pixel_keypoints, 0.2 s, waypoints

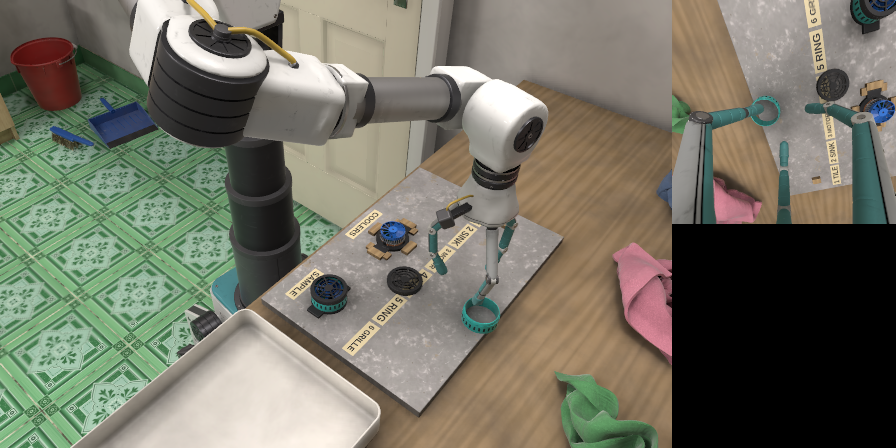R 210 84 928, 0 72 69, -8 -69 72, 72, tips 0 -42 199, 37 22 199, -37 21 200. Base. Camera 782, -1 -73 -69

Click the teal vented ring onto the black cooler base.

R661534495656653492639580496t500500500i500500500m500500500 B500500500
